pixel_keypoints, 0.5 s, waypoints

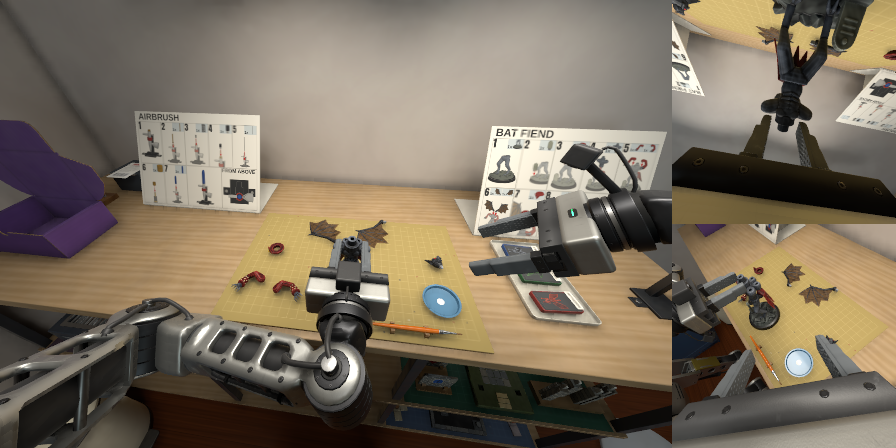R 233 37 351, -59 29 75, 55 -54 64, 85. L 28 43 397, 12 -57 81, -99 -9 8, 36. Base. Head 0 40. Camera 453, 0 -76 -65

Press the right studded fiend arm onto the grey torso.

R759501497 L485647439484556475513571488 B500500500
